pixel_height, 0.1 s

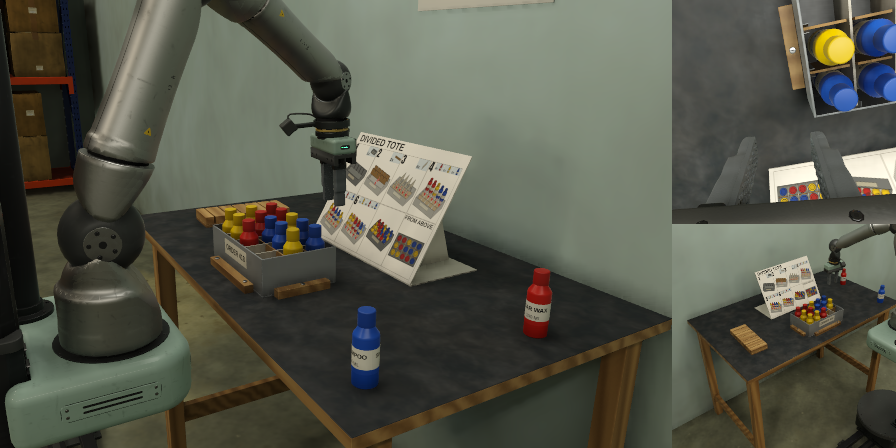R 0 282 1142, 4 100 1, -43 0 90, 42. Base. Camera 482, 0 28 96, 100 -1 0

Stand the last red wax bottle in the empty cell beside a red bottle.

R358200198500504499500 B500500500
